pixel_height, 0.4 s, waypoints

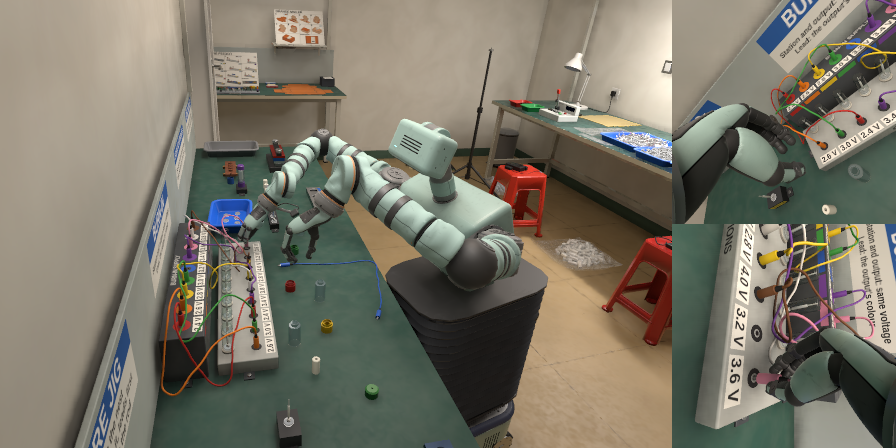R -242 677 1225, -37 90 24, -54 -1 -84, 5, tips 13 29 104, 20 47 105, 6 46 105. L -50 495 832, 0 100 0, 93 0 38, 21, tips 13 -22 105, 20 -56 106, 5 -56 105. Base. Camera 747, 2 45 89, 100 -5 0

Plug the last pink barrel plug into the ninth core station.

R245238067501500494495t502514495i499492497m499495497 L300254252t500500500i500500500m500500500 B500500500
